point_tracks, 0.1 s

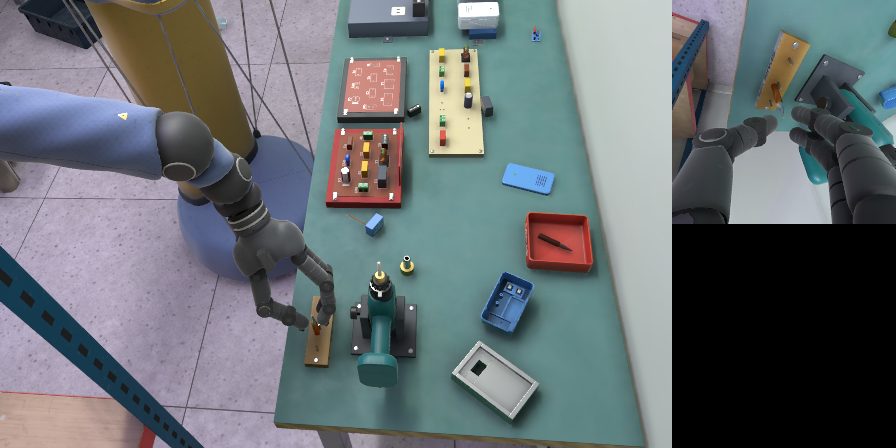R -42 145 948, 45 80 39, 89 -43 -14, 15, tips 0 -19 176, 15 18 178, -15 18 178. Base. Camera 1712, -10 -59 -80
0: (272.3, 254.7, 0.901)
1: (299.3, 317.3, 0.950)
2: (318.5, 308.4, 0.945)
3: (0.000, -0.019, 0.176)
4: (0.015, 0.018, 0.178)
5: (-0.015, 0.018, 0.178)
base: (0.000, 0.000, 0.000)

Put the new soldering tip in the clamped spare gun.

0: (273.9, 261.6, 0.917)
1: (300.6, 322.8, 0.966)
2: (319.3, 314.1, 0.962)
4: (0.015, 0.017, 0.178)
